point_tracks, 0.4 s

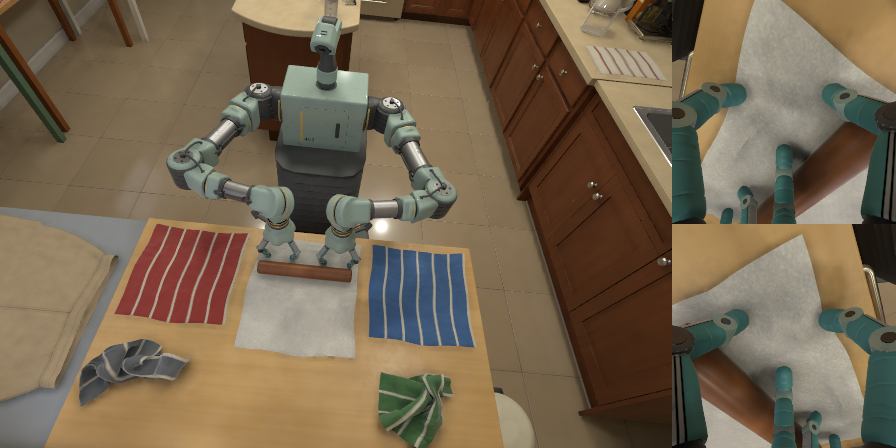R -170 80 1123, -7 57 82, 90 -32 30, 68, tips 0 -42 146, 37 21 146, -36 21 146. L 5 101 1123, -7 57 82, 82 50 -28, 74, tips 0 45 147, 39 -22 146, -39 -22 146. Base. Camera 1848, 7 -57 -82
0: (278.0, 226.7, 1.025)
1: (267.0, 253.4, 1.110)
2: (293.6, 243.7, 1.136)
3: (0.000, -0.042, 0.146)
4: (0.037, 0.021, 0.146)
5: (-0.036, 0.021, 0.146)
10: (339.9, 234.4, 1.025)
11: (349.2, 263.3, 1.110)
12: (324.5, 247.7, 1.136)
13: (0.000, 0.045, 0.147)
14: (0.039, -0.022, 0.146)
15: (-0.039, -0.022, 0.146)
base: (0.000, 0.000, 0.000)

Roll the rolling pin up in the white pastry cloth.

0: (277.8, 228.0, 1.029)
1: (273.8, 251.8, 1.121)
2: (286.6, 247.1, 1.134)
3: (0.000, -0.024, 0.143)
4: (0.015, 0.009, 0.141)
5: (-0.015, 0.009, 0.140)
10: (339.8, 235.2, 1.026)
11: (348.7, 263.8, 1.112)
12: (325.0, 248.7, 1.137)
13: (0.000, 0.042, 0.146)
14: (0.036, -0.021, 0.146)
15: (-0.036, -0.021, 0.147)
